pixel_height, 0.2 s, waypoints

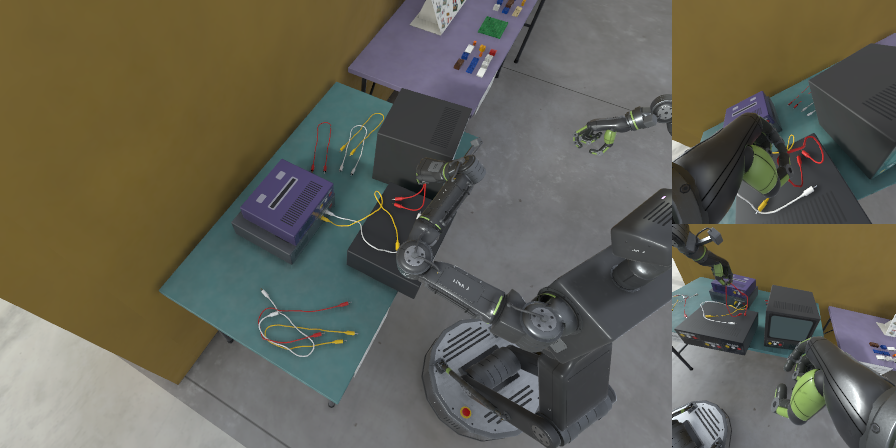R 776 978 844, -27 90 -33, -76 1 65, 11, tips 17 29 106, 18 65 108, 6 43 74, -10 40 66, -22 39 60. L 295 1049 798, 8 97 24, 86 5 -50, 0, tips 19 -40 106, 20 -49 107, 6 -45 63, -11 -43 56, -22 -42 51. Base. Camera 1391, 0 86 51, 100 0 0

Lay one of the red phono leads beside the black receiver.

R582151413500501500499t500500501i500500500m500500500r500500500l500500500 L434185314506500503501t501484488i503515488m500501500r500500500l501501500 B499499500
